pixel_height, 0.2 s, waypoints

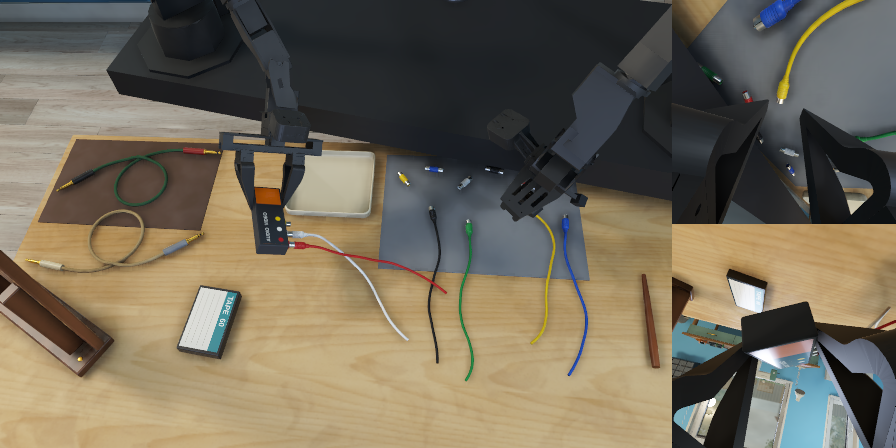R -164 698 502, -15 68 -72, 90 40 19, 43. L 249 772 539, -2 95 31, -78 18 -60, 29. Camera 824, -7 83 55, 100 8 0

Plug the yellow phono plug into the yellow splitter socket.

R266202126501501501497 L529198050499500501491
